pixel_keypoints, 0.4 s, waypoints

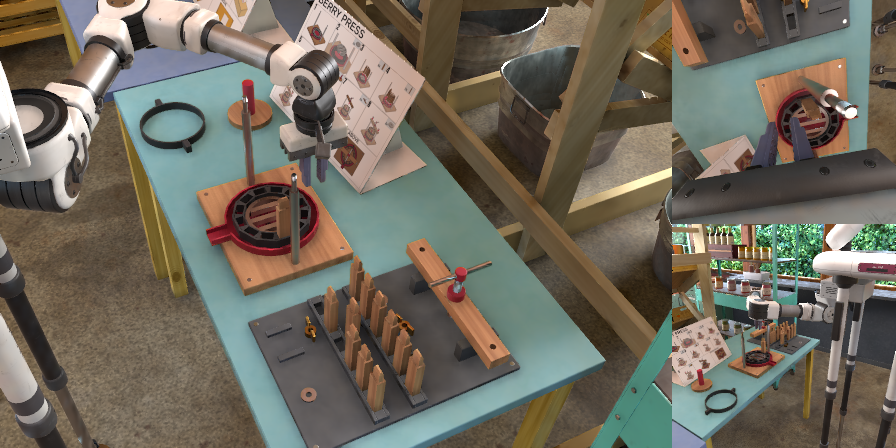R -41 -87 1377, -3 69 72, -91 29 -31, 19. Base. Camera 1135, 3 -69 -73

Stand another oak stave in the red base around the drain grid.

R513394464519465467500473467 B500500500
